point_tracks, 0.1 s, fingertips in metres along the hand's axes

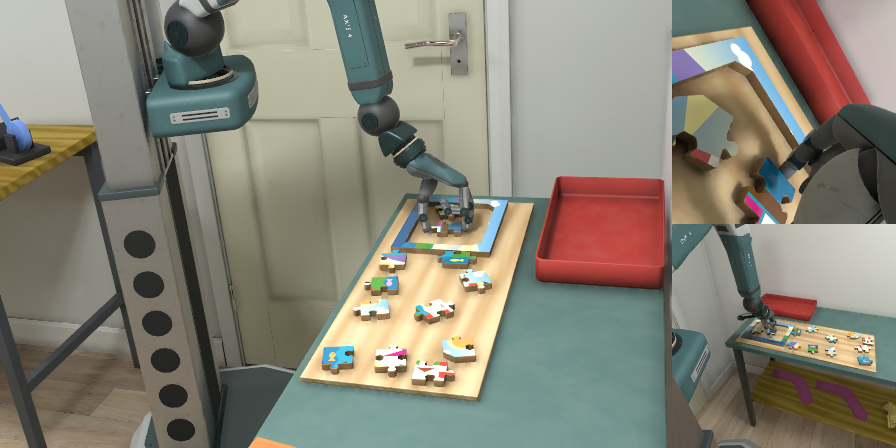R 204 2 1560, 7 98 20, 97 -2 -23, 37, tips 15 9 124, 15 79 125, 6 44 75. Camera 699, -10 -90 -42
0: (444.0, 158.8, 1.536)
1: (431.1, 224.2, 1.567)
2: (462.6, 223.6, 1.554)
3 thumb: (0.015, 0.009, 0.124)
4 index: (0.015, 0.079, 0.125)
5 middle: (0.006, 0.044, 0.075)

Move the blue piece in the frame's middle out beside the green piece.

0: (444.0, 158.9, 1.536)
1: (432.1, 224.3, 1.567)
2: (461.9, 223.7, 1.554)
3 thumb: (0.016, 0.009, 0.124)
4 index: (0.015, 0.077, 0.125)
